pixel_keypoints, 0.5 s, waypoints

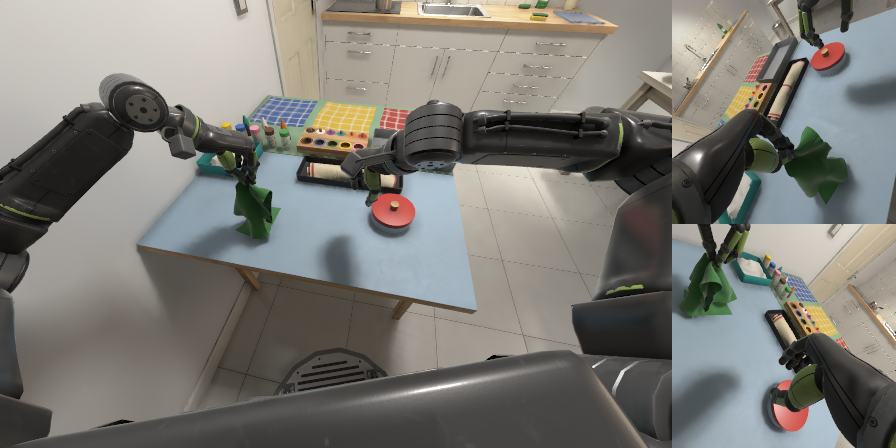R 60 -70 492, -3 58 82, -41 -75 52, 38, tips 15 20 124, 21 74 126, 4 73 125, -12 74 121, -28 76 109. L -203 -104 515, -2 59 81, -77 51 -39, 0, tips 17 -42 124, 22 -54 127, 8 -49 126, -12 -47 122, -28 -48 109. Base. Camera 516, 0 -61 -79

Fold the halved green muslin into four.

R534381500533467497519437504t500499500i500500500m500500500r500500500l500499500 L389356507404430505411424509t503461478i496526487m497511494r500500500l500499500 B500500500
